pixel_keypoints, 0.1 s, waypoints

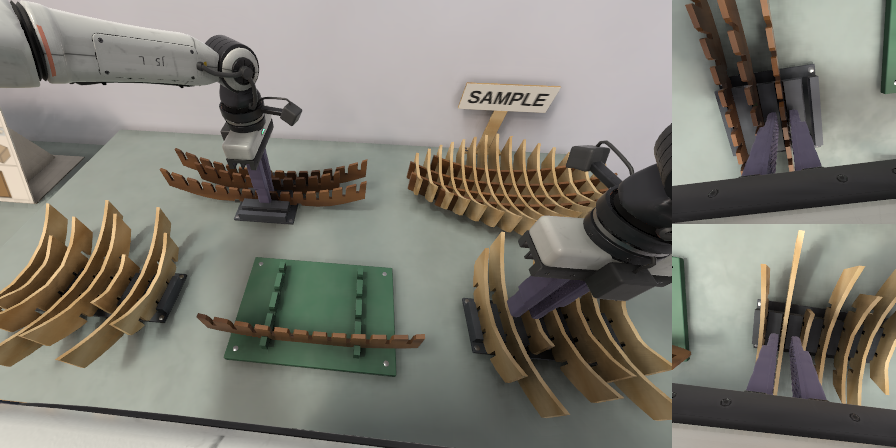R 269 116 393, 0 63 78, 100 8 -6, 17. L -150 -67 601, 0 62 78, -9 78 -62, 17. Base. Camera 466, 0 -63 -78

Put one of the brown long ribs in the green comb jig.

R748555497675619499702622499 L417382500429457508431447491 B500500500
